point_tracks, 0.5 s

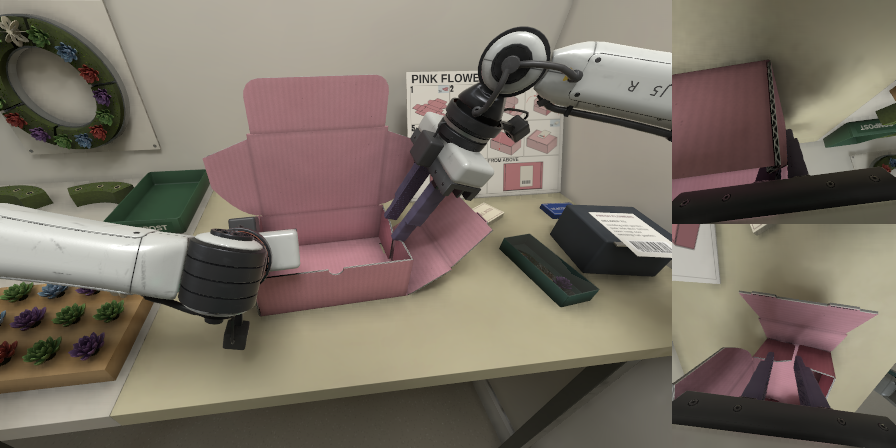R 103 -2 473, -33 66 67, 13 74 -66, 37. L -132 30 497, -14 -4 99, -99 10 -13, 9. Base. Head -10 37. Camera 363, 0 -80 -60
0: (437.4, 165.2, 0.392)
1: (391.6, 210.0, 0.491)
2: (401.0, 235.1, 0.454)
10: (249.4, 249.4, 0.378)
11: (252.1, 241.0, 0.495)
12: (268.7, 239.2, 0.498)
base: (0.000, 0.000, 0.000)
head: (-0.174, 0.648)

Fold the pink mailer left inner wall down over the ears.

0: (434.7, 173.2, 0.401)
1: (391.4, 216.4, 0.501)
2: (401.0, 241.6, 0.462)
10: (252.9, 263.8, 0.397)
11: (254.7, 252.5, 0.513)
12: (270.5, 250.8, 0.517)
head: (-0.172, 0.648)
